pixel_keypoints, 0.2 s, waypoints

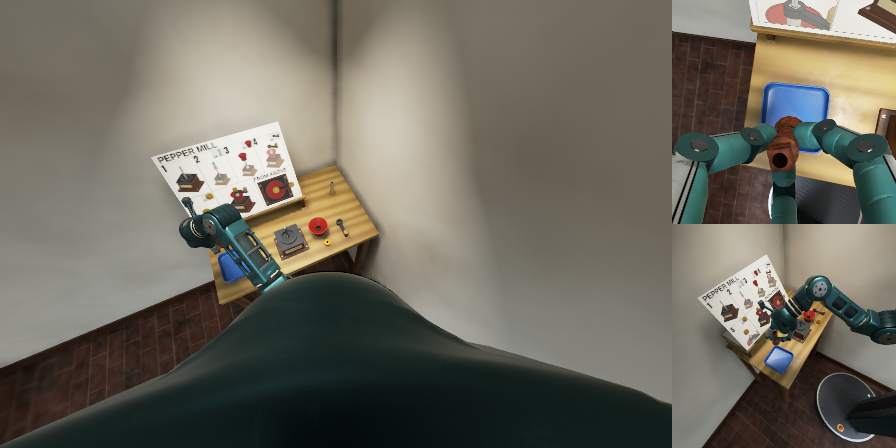R -394 49 715, -27 26 93, 96 5 27, 15, tips 0 -15 152, 15 8 153, -13 8 151. Base. Camera 875, 0 -50 -87

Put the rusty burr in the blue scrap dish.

R369512525375525524382524518t501512494i482487489m514494492 B500500500
